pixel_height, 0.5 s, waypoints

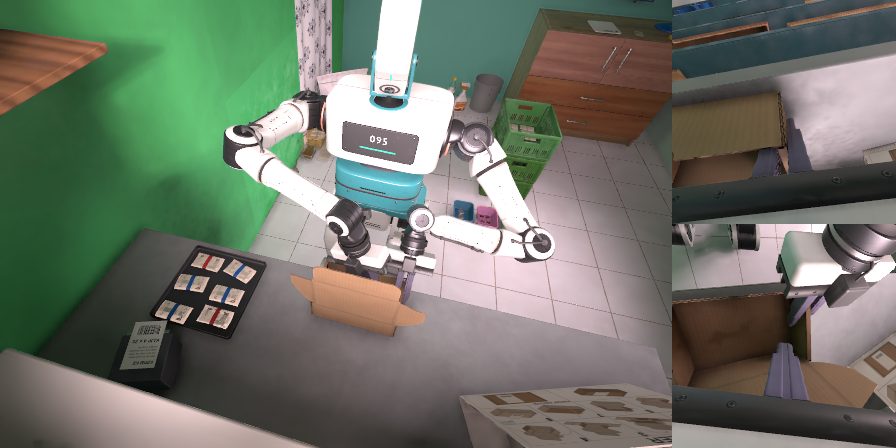R 112 761 436, 33 93 -14, 81 -36 -47, 0. L 184 855 445, -16 83 -54, 96 0 -28, 9. Base. Camera 878, 1 75 66, 100 -2 0

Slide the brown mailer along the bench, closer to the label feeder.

R331273121514547512500 L385325023500500500498 B500500500
